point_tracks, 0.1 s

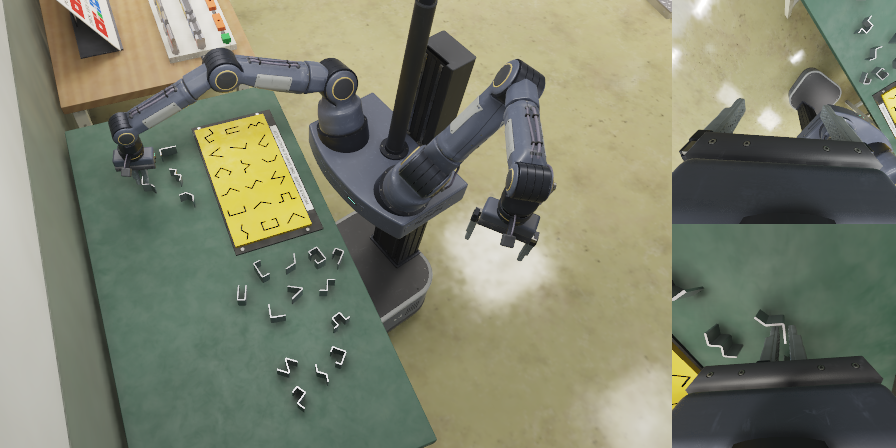R -584 -134 1743, -5 55 84, -99 9 -12, 13. L 350 44 1271, -6 55 84, -90 -38 19, 110. Base. Camera 1457, 6 -54 -84
0: (131.6, 152.8, 1.643)
1: (146.8, 178.1, 1.745)
2: (135.6, 179.0, 1.741)
10: (511.2, 212.6, 1.171)
11: (466.1, 231.7, 1.283)
12: (522.6, 254.8, 1.259)
base: (0.000, 0.000, 0.000)

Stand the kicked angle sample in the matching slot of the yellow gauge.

0: (132.2, 154.2, 1.647)
1: (147.2, 179.1, 1.750)
2: (136.0, 180.1, 1.745)
10: (511.2, 212.6, 1.171)
11: (466.2, 231.7, 1.284)
12: (522.7, 254.8, 1.259)
